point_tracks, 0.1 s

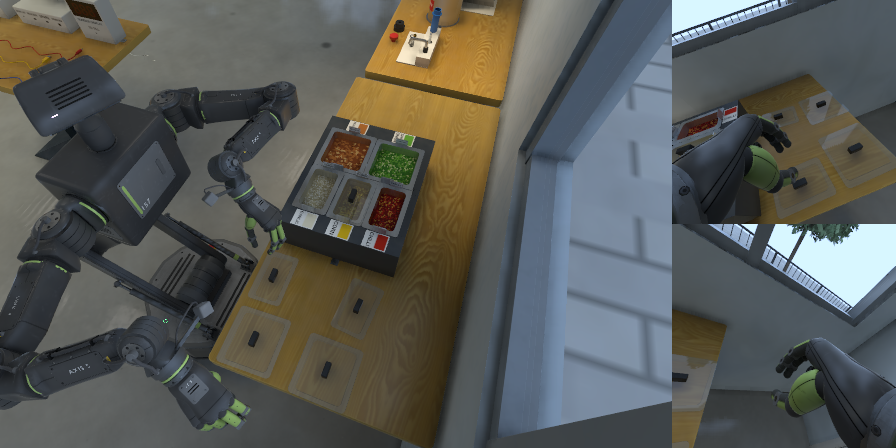R -193 349 744, 26 59 76, 69 44 -58, 25, tips 15 27 124, 24 66 125, 7 67 125, -10 40 66, -21 39 60. L -188 56 997, -11 80 59, -95 -27 18, 30, tips 15 -24 125, 23 -70 126, 6 -69 125, -10 -40 66, -21 -39 60. Base. Camera 1065, -1 -54 -84
0: (202.7, 387.0, 0.653)
1: (228.9, 395.7, 0.757)
2: (241.4, 412.3, 0.731)
3: (0.015, 0.027, 0.124)
4: (0.024, 0.066, 0.125)
5: (0.007, 0.067, 0.125)
6: (-0.010, 0.040, 0.066)
7: (-0.021, 0.039, 0.060)
10: (262.1, 206.4, 0.926)
11: (253.3, 242.0, 1.002)
12: (271.2, 247.4, 0.992)
13: (0.015, -0.024, 0.125)
14: (0.023, -0.070, 0.126)
15: (0.006, -0.069, 0.125)
16: (-0.010, -0.040, 0.066)
17: (-0.021, -0.039, 0.060)
base: (0.000, 0.000, 0.000)

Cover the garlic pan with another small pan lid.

0: (202.7, 387.1, 0.653)
1: (228.8, 395.8, 0.757)
2: (241.3, 412.4, 0.731)
4: (0.024, 0.067, 0.125)
5: (0.006, 0.066, 0.125)
7: (-0.021, 0.039, 0.059)
10: (263.7, 210.9, 0.943)
11: (255.0, 245.5, 1.019)
12: (272.5, 250.9, 1.010)
13: (0.016, -0.024, 0.124)
15: (0.006, -0.070, 0.125)
